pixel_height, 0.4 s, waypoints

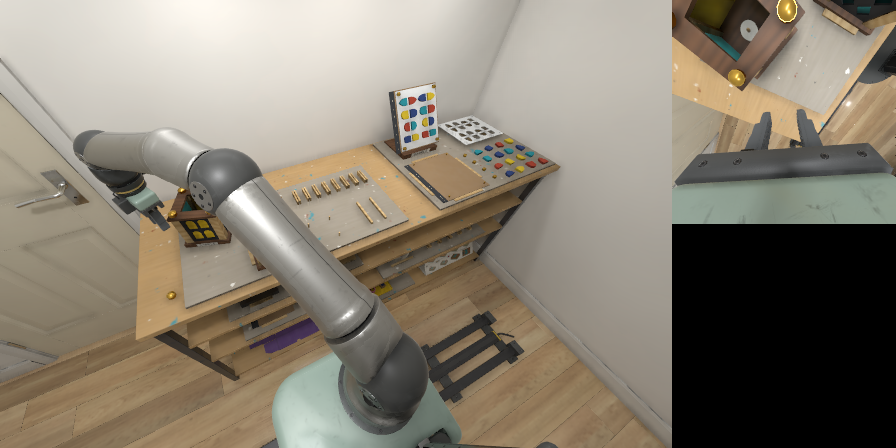R -478 512 442, 0 100 0, 83 0 -56, 34. Base. Camera 727, 0 76 65, 100 0 0

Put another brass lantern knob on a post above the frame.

R186203221500466500503 B500500500
